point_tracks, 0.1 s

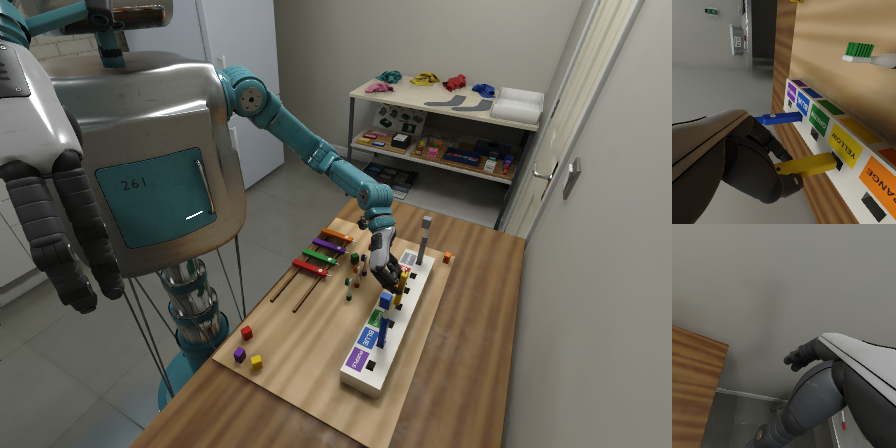R -192 12 268, -3 79 61, 58 51 -64, 96, tips 15 -12 123, 21 106 124, 4 106 125. L 152 147 820, 59 78 19, 46 -52 72, 6, tips 16 -32 124, 16 -62 125, 7 -44 63. Base. Camera 732, 3 -80 -61
0: (2.7, 76.2, 0.195)
1: (80.7, 203.4, 0.305)
2: (99.0, 285.1, 0.231)
3: (0.015, -0.012, 0.123)
4: (0.021, 0.106, 0.124)
5: (0.004, 0.106, 0.125)
10: (370.2, 245.7, 0.796)
11: (400.8, 281.0, 0.829)
12: (397.1, 288.3, 0.810)
13: (0.016, -0.032, 0.124)
14: (0.016, -0.062, 0.125)
15: (0.007, -0.044, 0.063)
base: (0.000, 0.000, 0.000)

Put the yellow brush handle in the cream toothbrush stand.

0: (2.6, 76.7, 0.195)
1: (80.6, 203.7, 0.305)
2: (98.8, 285.5, 0.231)
10: (370.3, 247.3, 0.799)
11: (401.2, 282.9, 0.828)
12: (398.5, 288.4, 0.814)
13: (0.019, -0.050, 0.118)
14: (0.019, -0.045, 0.119)
15: (0.007, -0.045, 0.062)
